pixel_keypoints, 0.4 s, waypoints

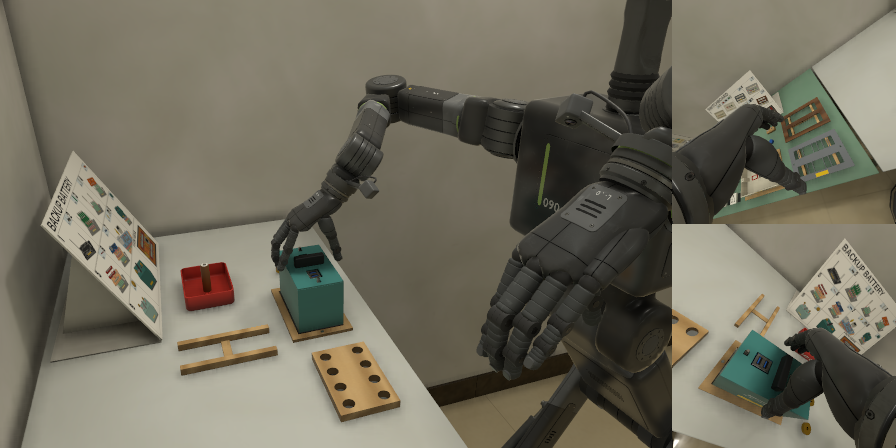R -53 70 1057, -1 91 42, -95 12 -30, 96, tips 15 -12 123, 21 106 124, 4 106 125, -12 107 121, -28 104 102. L 185 94 478, 1 91 42, 91 -18 38, 96, tips 15 12 123, 21 -106 124, 4 -106 125, -13 -107 122, -28 -104 102. Base. Camera 627, 0 -91 -42

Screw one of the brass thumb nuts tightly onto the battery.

R472442487t500500501i500499500m500500500r500500500l500500500 L729471500 B500500500
